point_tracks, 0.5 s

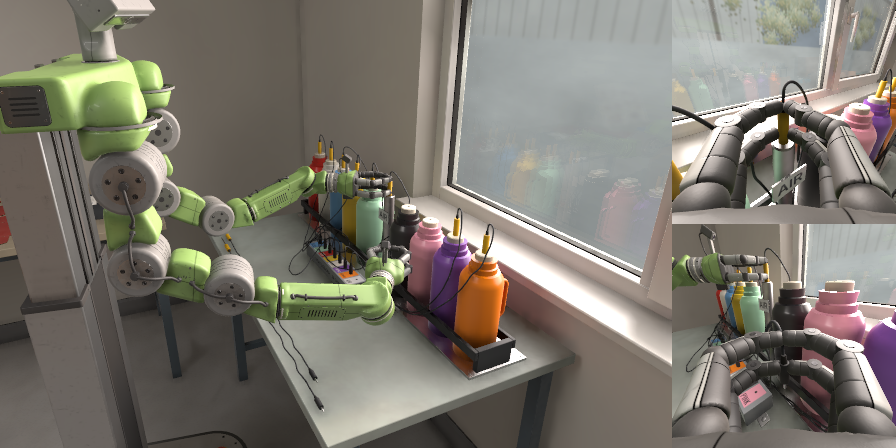R 145 75 1288, 25 -38 89, 97 9 -24, 0, tips 18 -6 129, 18 4 129, -18 10 129, -18 -11 129. L 153 -117 1486, 98 5 -17, -18 41 -89, 0, tips 19 6 146, 18 -9 146, -18 -12 146, -18 11 146. Base. Camera 791, -1 -92 -39
0: (383.0, 273.6, 1.181)
1: (386.9, 251.5, 1.290)
2: (394.5, 252.3, 1.286)
3: (0.018, -0.006, 0.129)
4: (0.018, 0.004, 0.129)
5: (-0.018, 0.010, 0.129)
6: (-0.018, -0.011, 0.129)
10: (346.6, 182.4, 1.506)
11: (385.9, 185.2, 1.477)
12: (386.4, 182.9, 1.495)
13: (0.019, 0.006, 0.146)
14: (0.018, -0.009, 0.146)
15: (-0.018, -0.012, 0.146)
16: (-0.018, 0.011, 0.146)
base: (0.000, 0.000, 0.000)

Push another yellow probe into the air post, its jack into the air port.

0: (362.5, 261.5, 1.290)
1: (370.1, 242.4, 1.398)
2: (377.0, 243.3, 1.392)
3: (0.018, 0.014, 0.112)
4: (0.018, -0.025, 0.101)
5: (-0.018, -0.018, 0.105)
6: (-0.018, 0.018, 0.105)
10: (347.2, 182.3, 1.506)
11: (386.5, 185.3, 1.477)
12: (387.1, 183.1, 1.495)
13: (0.019, -0.009, 0.138)
14: (0.018, 0.013, 0.134)
15: (-0.018, 0.011, 0.134)
16: (-0.018, -0.012, 0.134)
